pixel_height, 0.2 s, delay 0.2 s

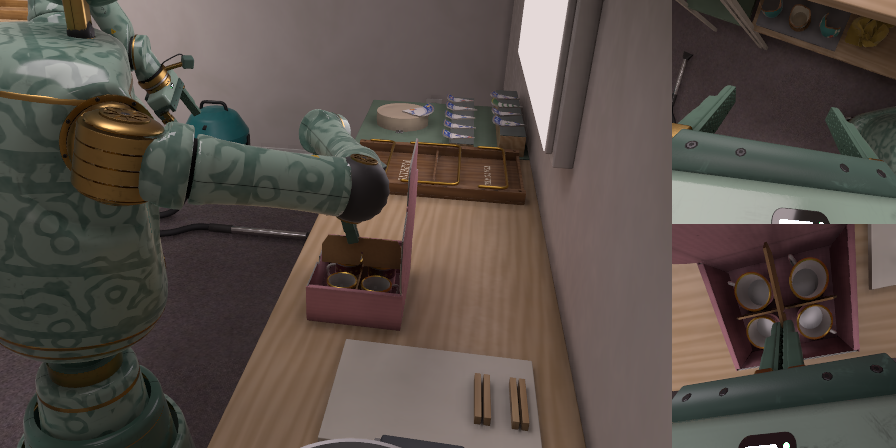R 34 593 1110, 25 97 -5, -17 -1 -99, 2. L -337 499 1480, 45 85 26, 0 28 -96, 110. Base. Camera 726, 0 46 89, 100 0 0

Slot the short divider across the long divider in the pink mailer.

R351251096500500500498 L190124227 B500500500
